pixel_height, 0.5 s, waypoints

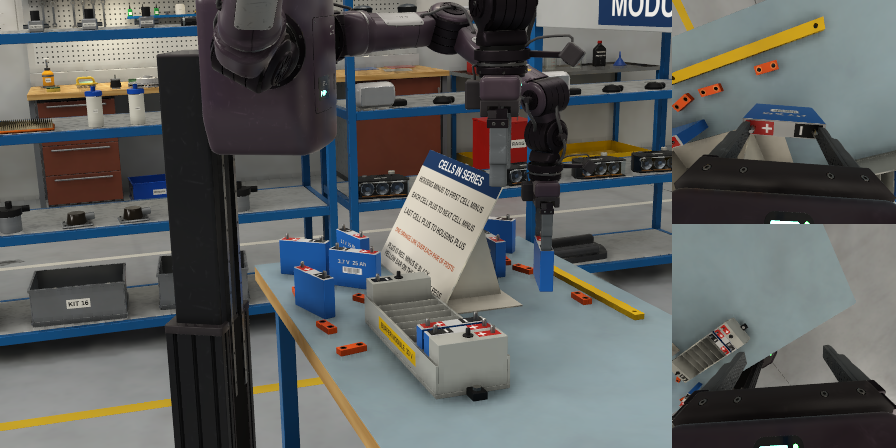R 205 221 1159, 0 100 0, -22 0 -98, 110. L 404 485 1782, 0 100 0, -11 0 -99, 95. Base. Camera 638, -1 24 97, 100 3 0

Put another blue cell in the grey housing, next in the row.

R498167417 L515240184500562499490 B500500500
